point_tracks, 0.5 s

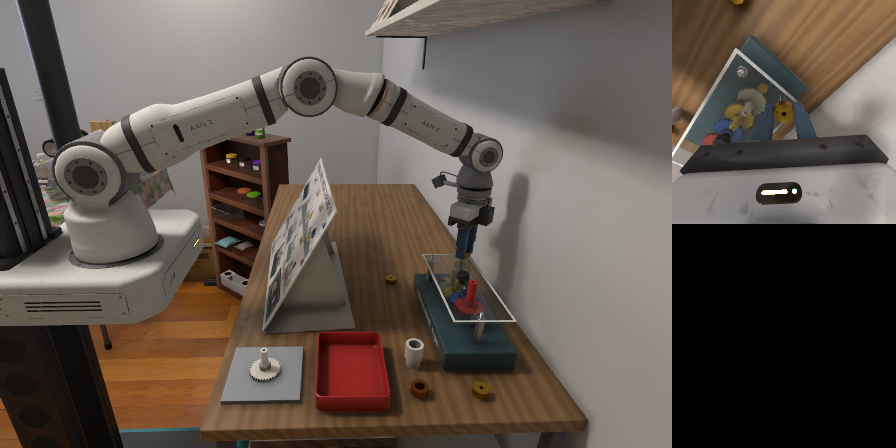R 291 60 890, -1 92 39, 67 -28 68, 26. Base. Camera 1324, 1 -92 -39
0: (471.4, 199.6, 0.843)
1: (458.9, 253.1, 0.874)
2: (468.1, 246.4, 0.906)
base: (0.000, 0.000, 0.000)

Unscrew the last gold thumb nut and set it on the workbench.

0: (471.6, 199.6, 0.843)
1: (452.8, 251.9, 0.879)
2: (474.4, 247.3, 0.901)
